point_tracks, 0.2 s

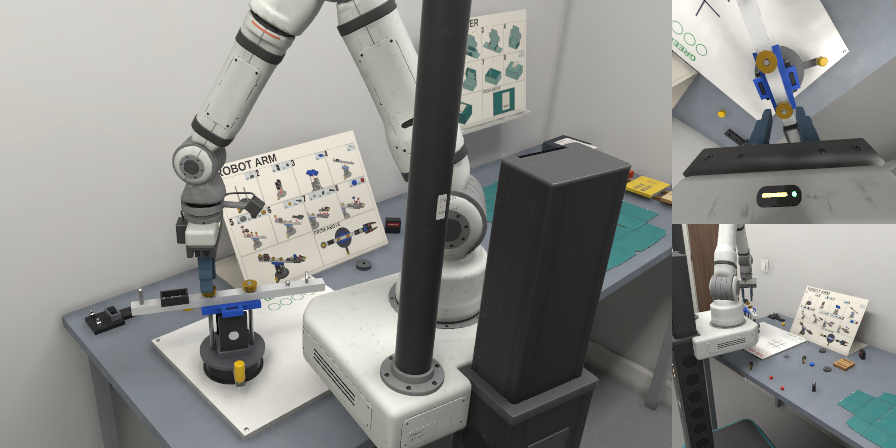R -222 95 1173, -3 89 45, 5 45 -89, 34. Base. Camera 827, 2 -89 -45
0: (202.9, 215.9, 1.119)
1: (208.9, 270.0, 1.197)
2: (205.2, 286.3, 1.149)
base: (0.000, 0.000, 0.000)

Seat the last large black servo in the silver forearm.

0: (212.5, 192.2, 1.124)
1: (216.4, 247.7, 1.201)
2: (216.2, 262.9, 1.154)
